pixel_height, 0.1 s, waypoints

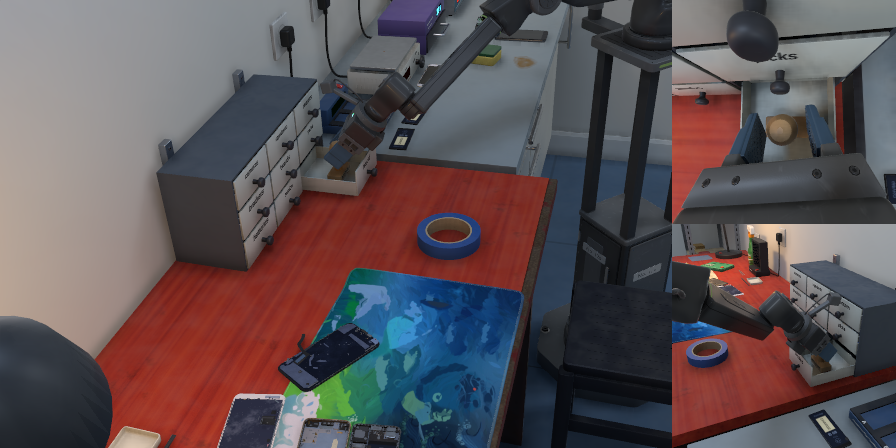R -58 794 1448, -65 75 13, 19 0 98, 50. Camera 855, -4 56 83, 100 8 0

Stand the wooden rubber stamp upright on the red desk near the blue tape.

R337151061500500500460
